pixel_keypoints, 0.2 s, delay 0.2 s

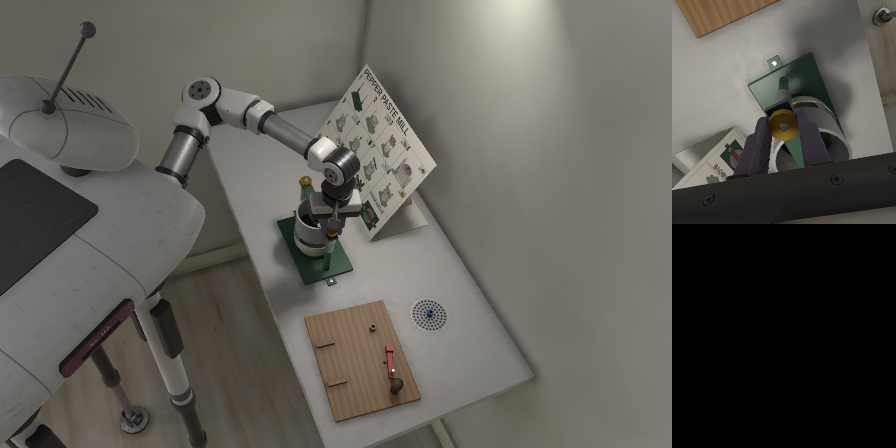R -11 13 1407, -9 60 79, -98 7 -17, 27. Camera 1304, 9 -61 -79

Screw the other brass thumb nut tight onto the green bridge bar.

R499460500498511495491503505
